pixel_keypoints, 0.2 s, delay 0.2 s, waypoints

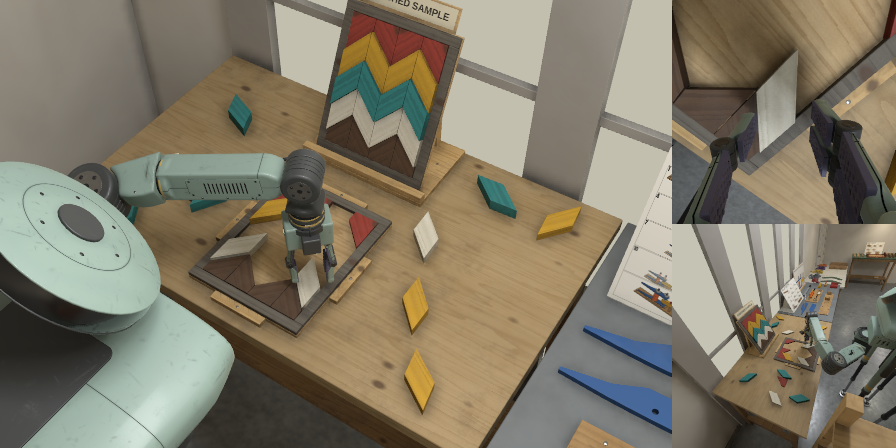R -46 86 1624, 3 67 74, 98 -16 10, 51. Base. Camera 2177, -3 -67 -74

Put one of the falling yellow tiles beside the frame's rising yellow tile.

R512550462493618464534608464 B499500500
